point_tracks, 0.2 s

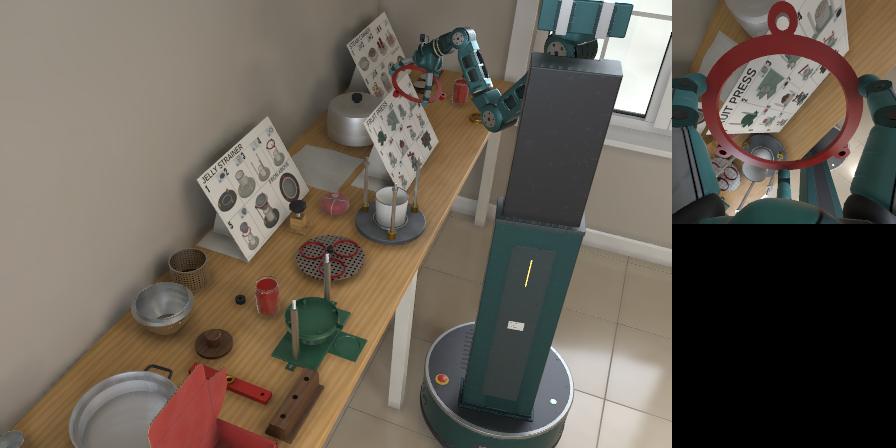R 272 -470 2239, -23 57 79, 91 41 -3, 148, tips 0 -94 146, 79 46 147, -82 47 145. Base. Camera 2144, 0 -79 -61
0: (428.5, 55.5, 2.145)
1: (393.3, 72.8, 2.241)
2: (439.0, 93.0, 2.237)
3: (0.000, -0.094, 0.146)
4: (0.079, 0.046, 0.147)
5: (-0.082, 0.047, 0.145)
base: (0.000, 0.000, 0.000)

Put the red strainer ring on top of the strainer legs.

0: (428.5, 55.4, 2.144)
1: (393.3, 72.7, 2.241)
2: (439.0, 93.0, 2.237)
3: (0.000, -0.076, 0.152)
4: (0.054, 0.029, 0.155)
5: (-0.057, 0.030, 0.154)
base: (-0.063, 0.000, 0.014)
